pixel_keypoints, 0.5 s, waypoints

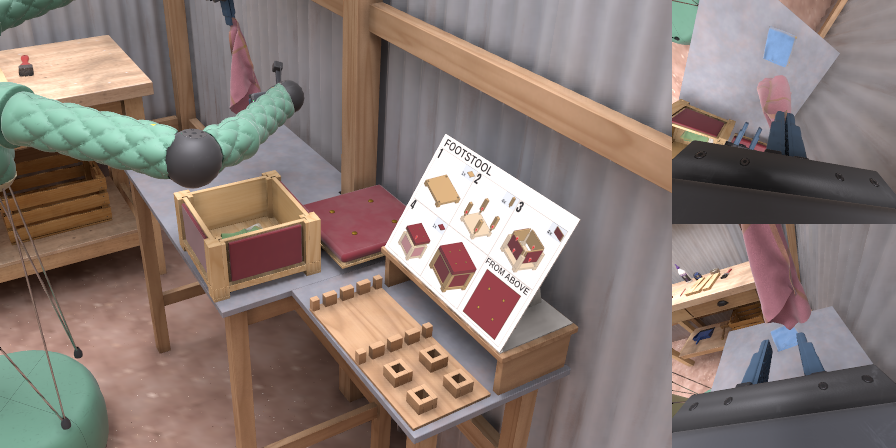R -215 -347 2121, -43 -10 90, 89 -24 40, 35. L -301 -580 2143, 11 80 59, 68 -49 55, 2. Base. Camera 1103, 1 -85 -53

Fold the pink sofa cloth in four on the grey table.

R441290517417293515431289514 L386139500396194499392196501 B500500500
